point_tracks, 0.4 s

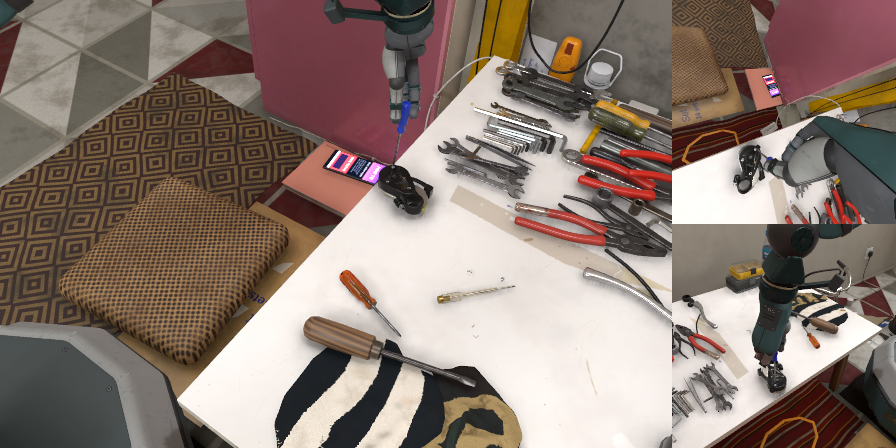R 98 -158 842, 9 94 34, 18 -35 92, 0, tips 29 42 123, 18 60 107, 4 48 120. Camera 1086, 0 -64 -76
0: (399.5, 22.2, 0.801)
1: (403.8, 112.7, 0.832)
2: (404.8, 110.2, 0.851)
3: (0.029, 0.042, 0.123)
4: (0.018, 0.060, 0.107)
5: (0.004, 0.048, 0.120)

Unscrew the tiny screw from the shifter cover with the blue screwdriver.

0: (379.8, 23.8, 0.808)
1: (401.4, 110.5, 0.838)
2: (399.4, 108.4, 0.856)
3: (0.023, 0.044, 0.123)
4: (0.018, 0.059, 0.107)
5: (0.004, 0.047, 0.120)
